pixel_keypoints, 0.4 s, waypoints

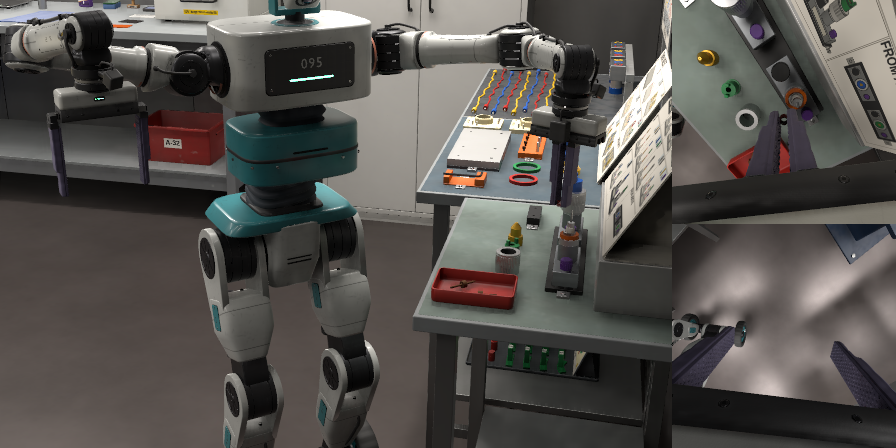R -398 -72 1611, 1 93 37, -89 17 -42, 128. L 424 -48 1764, -1 93 37, 78 24 -58, 10. Base. Camera 771, -1 -93 -37

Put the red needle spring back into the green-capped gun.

R263335500 L740369496740462497730458494 B500500500
